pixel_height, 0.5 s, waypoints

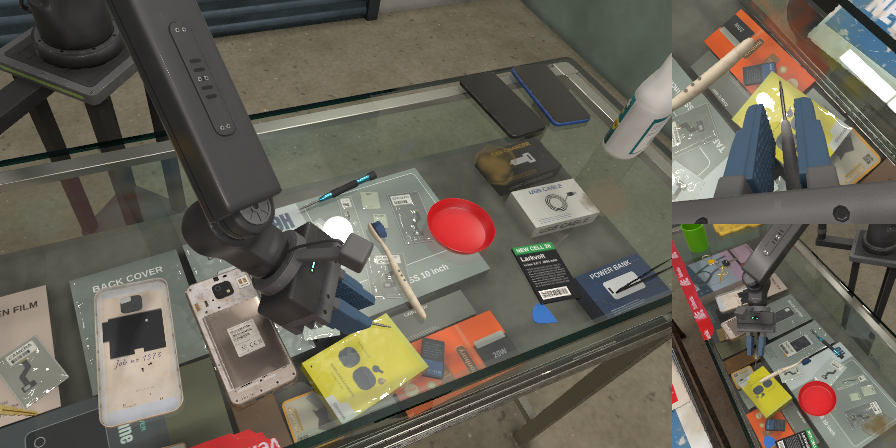R 74 514 281, 78 61 -13, -17 0 -99, 18. Camera 537, 8 79 61, 99 -10 0

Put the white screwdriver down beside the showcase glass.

R348264091500500497522
